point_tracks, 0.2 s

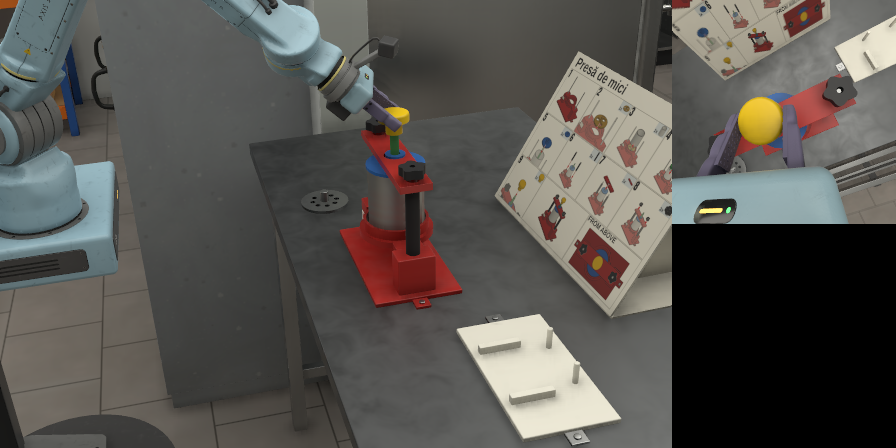R 85 -154 1304, 77 57 28, -5 49 -87, 46. Base. Camera 736, -5 -88 -47
0: (329.5, 71.4, 1.270)
1: (391.1, 112.2, 1.332)
2: (391.4, 129.3, 1.275)
base: (0.000, 0.000, 0.000)

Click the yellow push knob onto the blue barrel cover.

0: (331.4, 69.4, 1.268)
1: (392.0, 113.4, 1.326)
2: (392.3, 127.3, 1.277)
